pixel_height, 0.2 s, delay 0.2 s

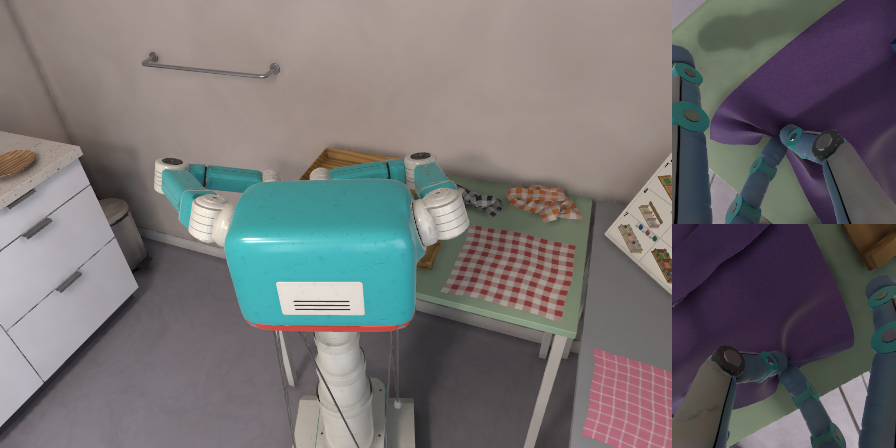R -114 1047 1236, 1 100 -1, -31 0 -95, 0, tips 0 -7 119, 75 0 122, 0 4 118, -76 0 122. L -275 1079 1297, 1 100 -1, 21 1 98, 0, tips 0 6 124, 81 0 120, 0 -6 123, -81 0 120. Base. Camera 1095, -6 62 78, 100 9 0

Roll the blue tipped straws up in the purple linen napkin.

R328238048t500523480i500500500m500470470r500500500 L281231035500500500500t500466469i504500497m500541454r504500502
